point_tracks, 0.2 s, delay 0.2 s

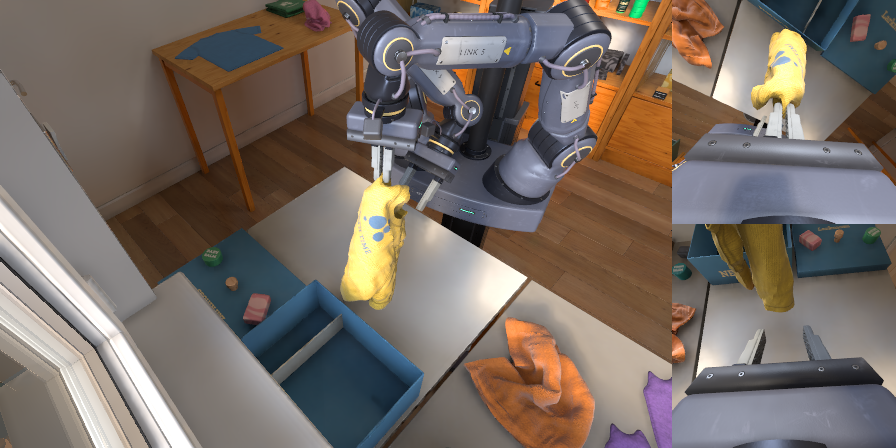R 170 -58 918, -48 86 18, -69 -50 53, 54. L 82 -89 701, 6 70 72, -93 -22 29, 5. Base. Camera 814, -6 -69 -72
0: (436.9, 151.3, 0.896)
1: (422.1, 205.4, 0.898)
2: (396.9, 190.5, 0.937)
10: (383.7, 111.1, 0.615)
11: (374.7, 171.0, 0.705)
12: (388.5, 173.7, 0.697)
base: (0.000, 0.000, 0.000)

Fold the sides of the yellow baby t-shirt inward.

0: (432.6, 166.1, 0.902)
1: (427.6, 225.7, 0.885)
2: (383.1, 198.6, 0.953)
10: (383.8, 111.1, 0.615)
11: (375.3, 171.2, 0.704)
12: (388.0, 173.6, 0.698)
